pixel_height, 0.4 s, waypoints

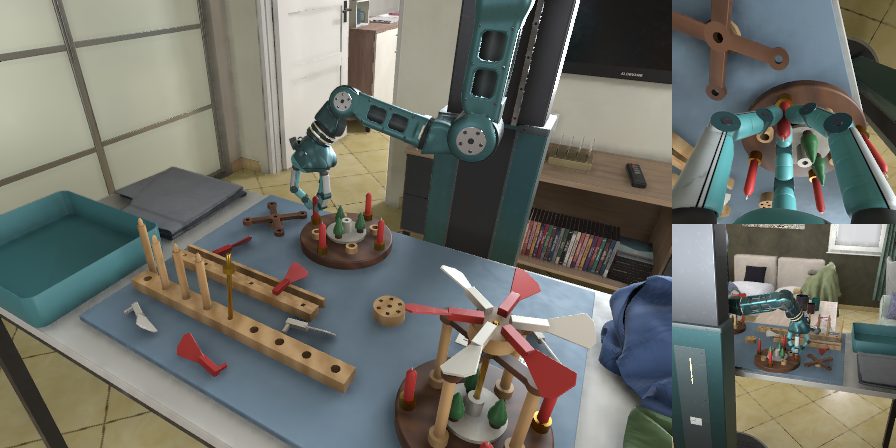R -45 485 894, 0 100 -3, 100 0 6, 6, tips 0 -11 151, 9 5 151, -12 7 151. Base. Camera 566, 0 52 86, 100 -1 0

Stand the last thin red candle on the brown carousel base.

R314203081500500499504t500497500i502502500m498501500 B500500500
